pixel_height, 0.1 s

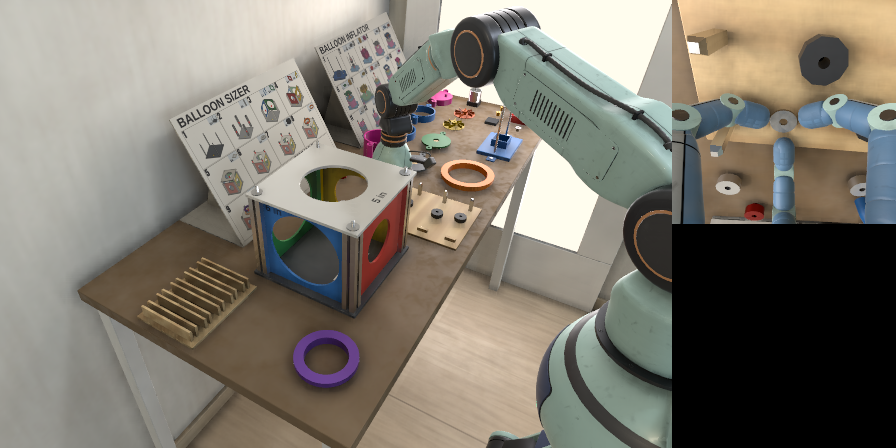R 130 684 1016, 1 100 0, -82 1 -57, 26, tips 0 -21 133, 18 11 133, -18 10 133. Base. Camera 690, 0 60 80, 100 0 0

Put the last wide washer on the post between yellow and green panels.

R389196005500500500498t500503500i498499500m502499500 B500500500
